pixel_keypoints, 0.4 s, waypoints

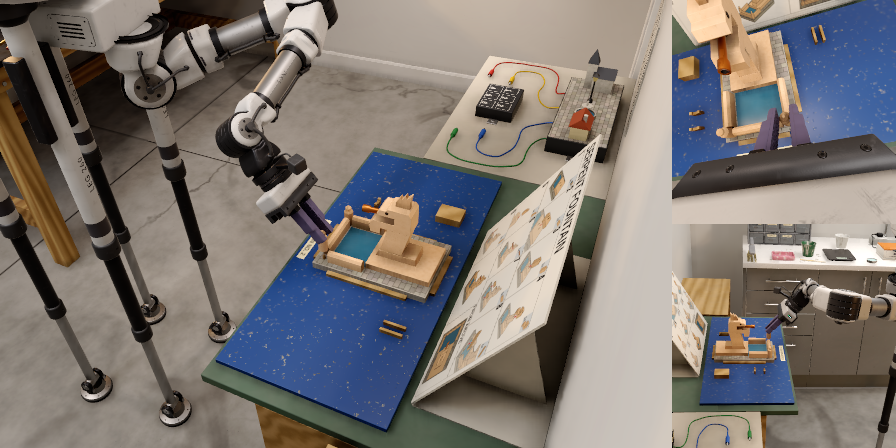R -25 15 1083, 62 74 25, -44 60 -67, 16. Base. Camera 807, -5 -75 -66

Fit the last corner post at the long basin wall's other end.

R442440504489508502482523505 B500500500
